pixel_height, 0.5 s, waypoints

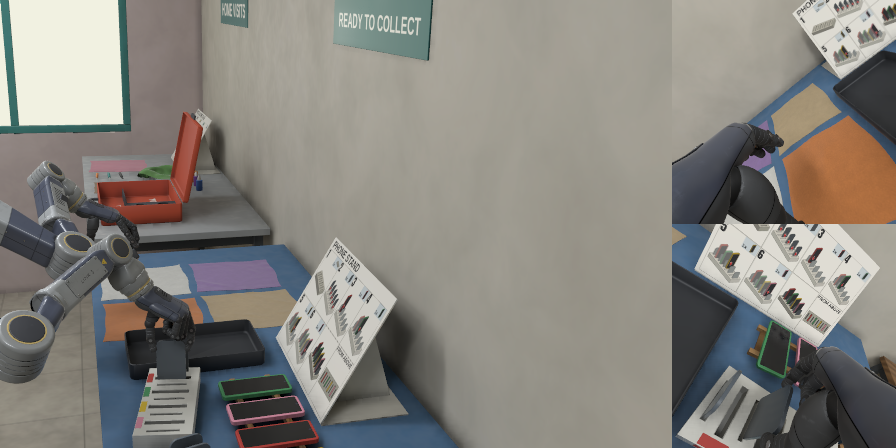R -318 694 1432, 1 100 0, 99 -1 12, 37, tips 15 10 124, 15 79 125, 6 45 62, -10 43 56, -22 42 51. L -553 618 1829, 16 99 6, -93 17 -31, 96, tips 15 12 123, 21 -106 124, 4 -106 125, -13 -107 122, -28 -104 102. Base. Camera 820, 1 28 96, 100 -4 0

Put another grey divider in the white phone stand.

R171347118499501499485t501518498i502482497m500500500r500500501l500500500 L111247202
